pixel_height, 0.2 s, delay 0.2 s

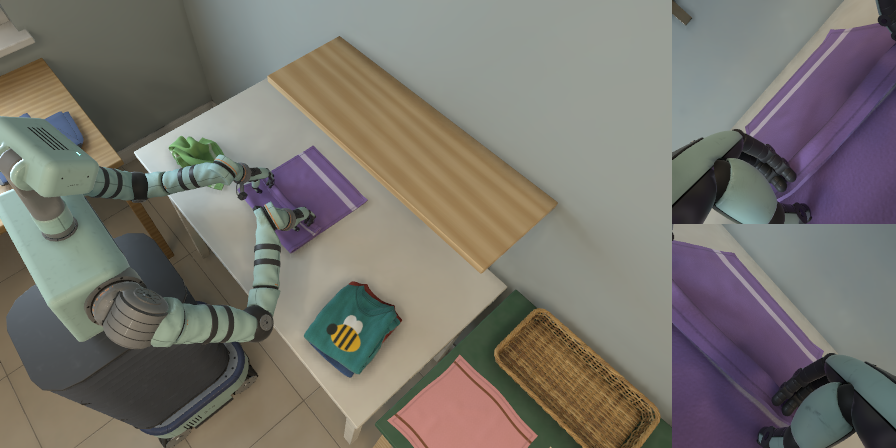R -101 1254 745, 5 100 4, 78 -7 63, 22, tips 13 22 104, 18 57 105, 3 57 105. L -229 1252 887, 5 100 4, -77 7 -63, 22, tips 13 -22 105, 18 -56 105, 4 -57 105. Base. Camera 1276, 0 86 51, 100 0 0

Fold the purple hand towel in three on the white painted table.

R301225020500500500504t500496501i500503500m501503501 L264187021500500500504t500503500i500496500m500497500
